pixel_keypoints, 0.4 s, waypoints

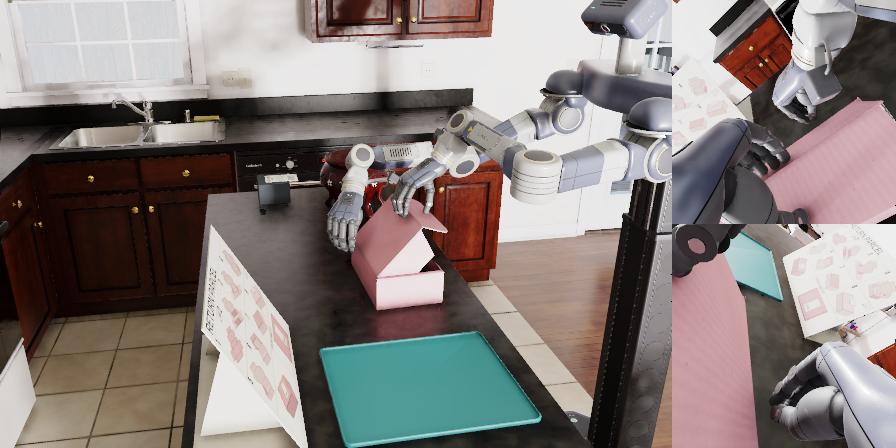R 37 58 1615, -1 96 28, -32 26 -91, 0, tips 15 43 124, 22 53 126, 4 51 125, -13 51 122, -27 53 109. L 193 -36 1566, -2 93 36, 98 -6 20, 50, tips 15 -14 125, 21 -80 125, 4 -80 126, -12 -80 122, -28 -81 109. Base. Camera 750, -2 -93 -37

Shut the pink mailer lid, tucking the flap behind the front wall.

R517476506518541505515545505t501504499i499496499m500499500r500501500l500500500 L588423510593492508566491506t501500500i500500500m499501500r500500500l500500500 B500500500
